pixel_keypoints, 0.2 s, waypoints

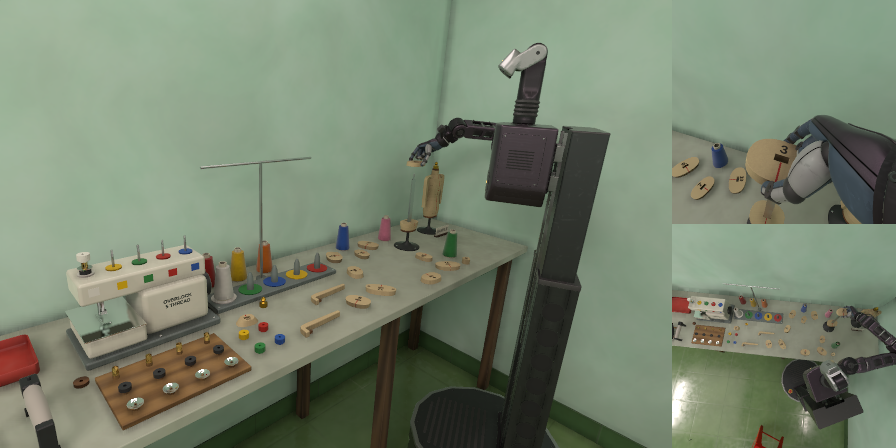R 328 -248 1686, -45 89 -2, -59 -29 75, 34, tips 14 11 104, 13 78 106, 5 38 52, -9 36 47, -18 35 43. Base. Camera 625, 5 -95 -30

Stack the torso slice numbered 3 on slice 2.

R592375507583416511576412504t501512498i500488501m500500500r500500500l500500500 B500500500
